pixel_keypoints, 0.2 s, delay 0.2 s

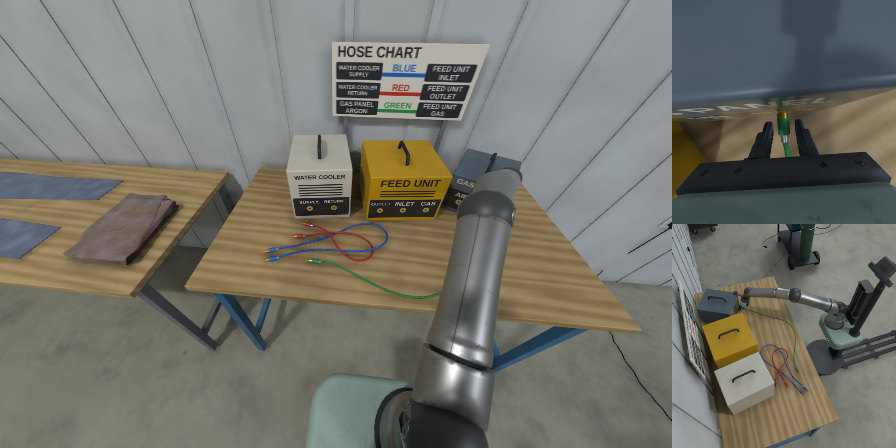R 586 -52 899, 24 39 89, 83 40 -40, 30. Camera 1516, 0 -70 -71

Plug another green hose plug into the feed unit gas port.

R656455486638474488652481488
